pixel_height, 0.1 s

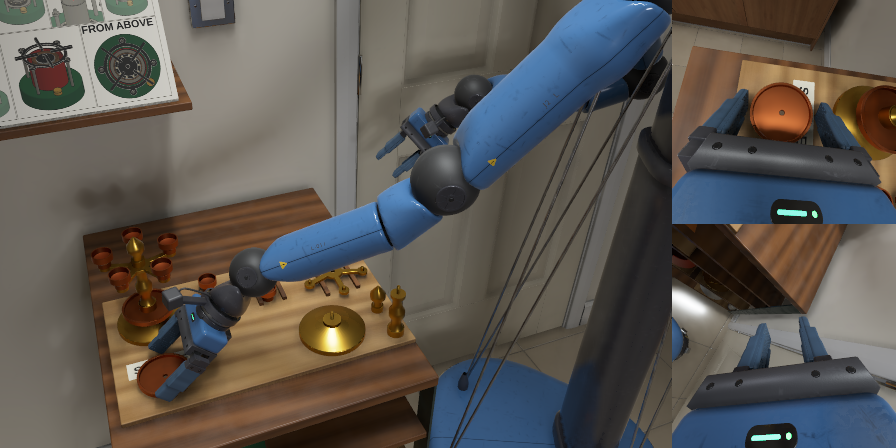R 116 727 1227, -70 71 1, -68 -68 28, 42. L -275 813 731, -68 70 -22, -32 0 95, 94. Base. Camera 845, 0 59 81, 100 0 0

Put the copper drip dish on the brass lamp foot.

R389162118 L162367032 B500500500
